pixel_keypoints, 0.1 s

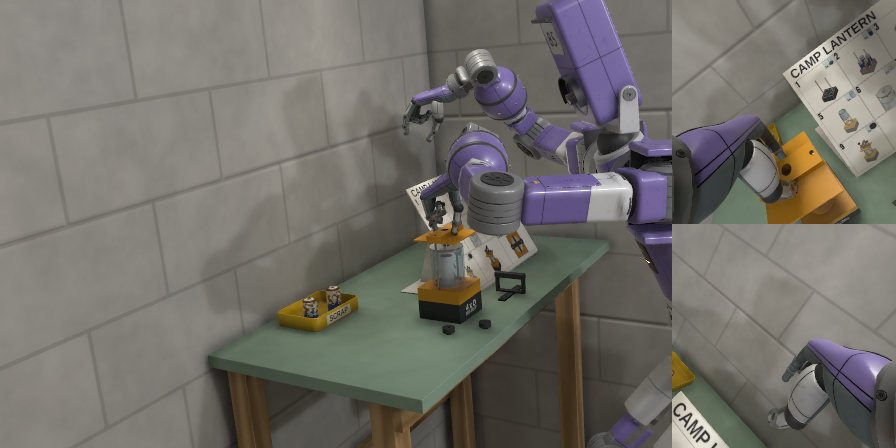R 208 -228 1989, -22 91 34, -91 -32 26, 28, tips 16 17 124, 15 77 126, 6 44 74, -10 40 66. L 241 10 1757, 11 96 24, 79 6 -61, 18, tips 15 -23 124, 15 -68 125, 7 -45 63, -10 -43 56. Base. Camera 643, -11 -97 -23

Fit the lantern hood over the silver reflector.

R593295500589367501573360500t500500500i500500500m500500500r500500500 L602429500611507502602506497t501480495i503519494m500500500r500500501 B500500500
